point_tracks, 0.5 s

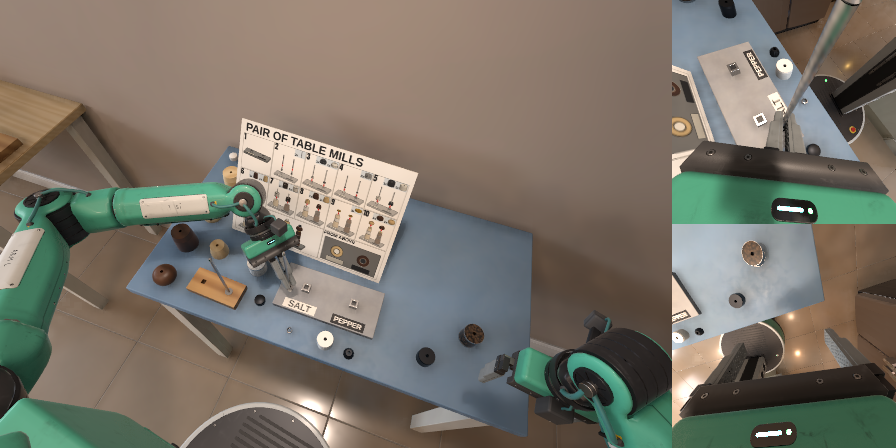R 297 271 545, -4 54 84, 89 40 -21, 110. L -107 129 769, 37 88 29, -83 45 -34, 4. Base. Camera 806, 4 -54 -84
0: (567.6, 381.2, 0.444)
1: (481.3, 372.5, 0.559)
2: (563.3, 413.9, 0.531)
10: (264.5, 233.7, 0.734)
11: (282.6, 283.1, 0.765)
12: (292.1, 277.6, 0.773)
base: (0.000, 0.000, 0.000)

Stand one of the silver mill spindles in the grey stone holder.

0: (567.2, 381.3, 0.444)
1: (480.9, 372.5, 0.559)
2: (563.1, 413.9, 0.531)
10: (269.4, 234.2, 0.736)
11: (288.3, 282.8, 0.768)
12: (296.0, 278.3, 0.775)
base: (0.000, 0.000, -0.001)
